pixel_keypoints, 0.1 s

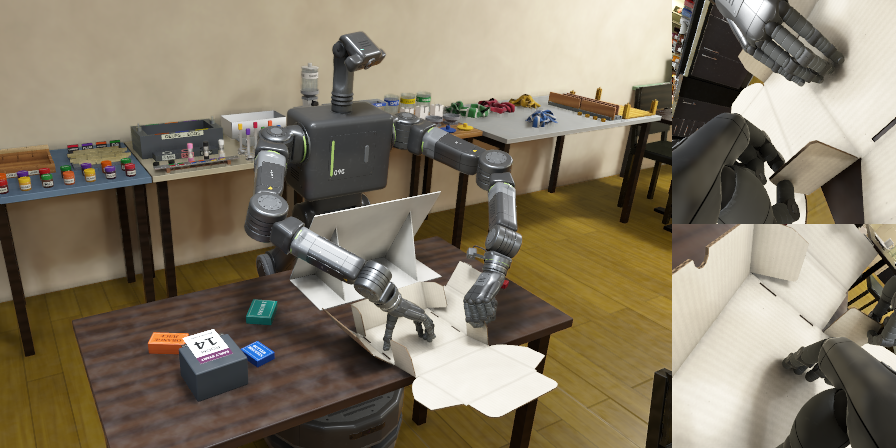R 172 289 1525, 1 93 36, 88 -18 44, 95, tips 14 -8 124, 22 102 126, 5 103 124, -12 102 122, -28 101 104. L 364 257 1506, 20 98 7, 83 -21 52, 0, tips 18 -37 106, 19 -51 109, 6 -45 63, -10 -43 56, -22 -41 51. Base. Camera 885, 3 -92 -40

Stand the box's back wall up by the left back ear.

R566618504546689506582673503t501501501i499498500m498499501r500500500l500500500 L630572510640640512635643512t503481487i505518484m500500501r500500500l500500500 B500500500
